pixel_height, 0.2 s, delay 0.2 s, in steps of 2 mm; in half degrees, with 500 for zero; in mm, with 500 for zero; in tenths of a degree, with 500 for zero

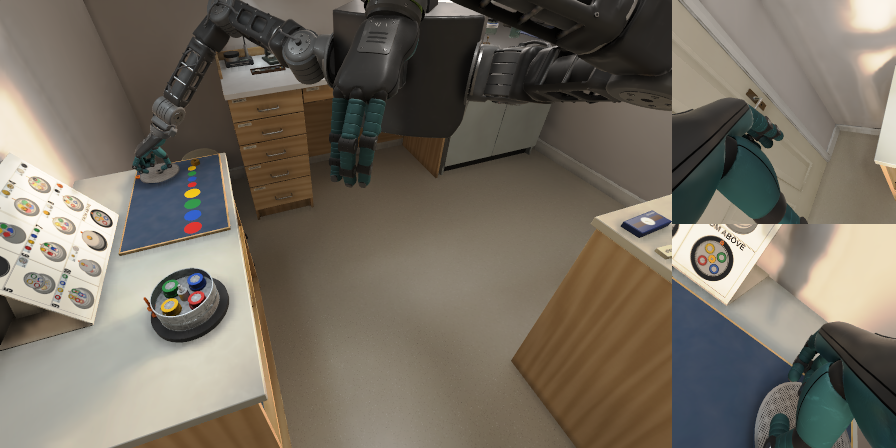R -650 622 992, -2 100 -2, -93 -3 -37, 23, tips 16 21 106, 16 74 107, 6 44 74, -10 40 66. L 21 207 371, 0 100 0, 40 0 92, 96, tips 15 12 123, 21 -106 124, 4 -106 125, -13 -107 122. Base. Camera 1537, -3 67 75, 100 4 0

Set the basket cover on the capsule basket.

R155166455500507500501t500500500i500500500m500500500r500500500 L359147665 B500500500
